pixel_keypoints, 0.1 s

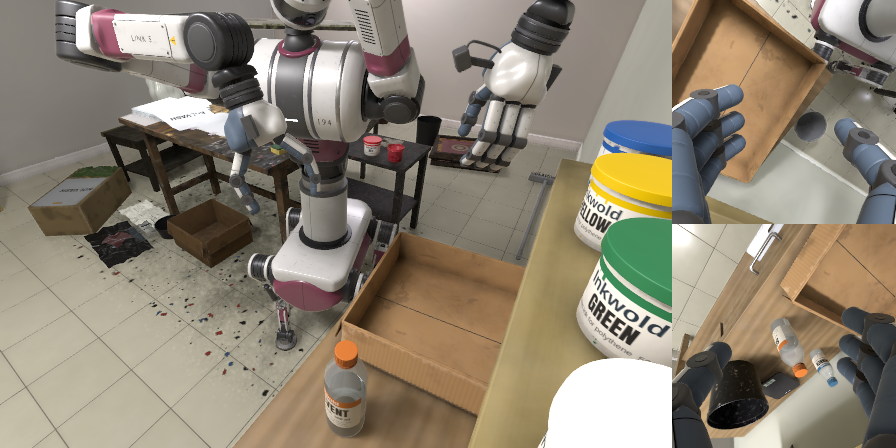R -88 -50 549, 32 87 37, 94 -33 -2, 89, tips 0 -53 146, 23 53 147, 0 53 147, -23 53 147. L 219 -127 525, -21 69 70, 0 -71 70, 74, tips 0 51 145, 23 -40 147, 0 -40 147, -23 -40 147. Camera 579, -1 -82 -57

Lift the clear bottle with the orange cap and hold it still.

R413388509416514478480466501t500494499i500504500m500504500r500504500 L674276446631377450625412461t500490500i500504500m500504500r500504500
